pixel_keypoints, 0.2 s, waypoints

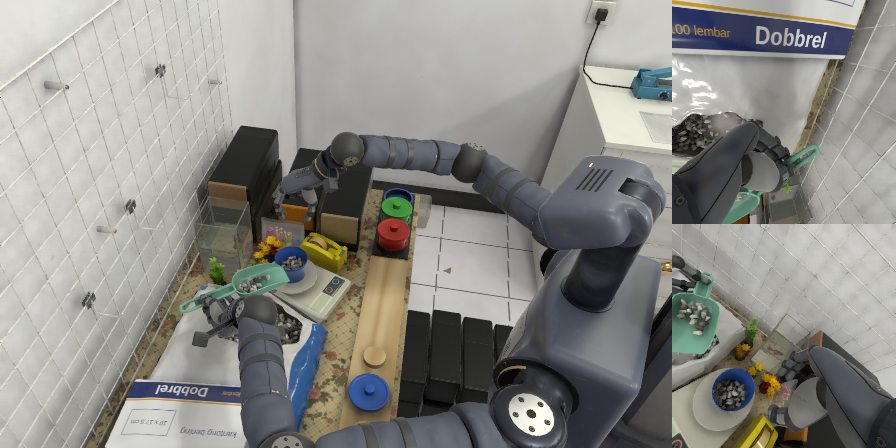R -97 -22 1293, -8 75 66, -99 -16 5, 44, tips 15 17 124, 24 76 125, 6 77 125, -9 40 66, -21 39 60. L -271 162 1149, -61 -46 64, -1 -81 -58, 0, tips 20 -40 124, 21 -54 125, 4 -51 126, -12 -49 120, -27 -51 109. Base. Camera 1044, 3 -74 -67

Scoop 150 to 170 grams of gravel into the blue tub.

R460425500473489500443482500t500499500i500499500m500500500r500500499l500500499 L399663500371608500372618500t495471485i499518491m500508495r501507496l499501500 B500500500
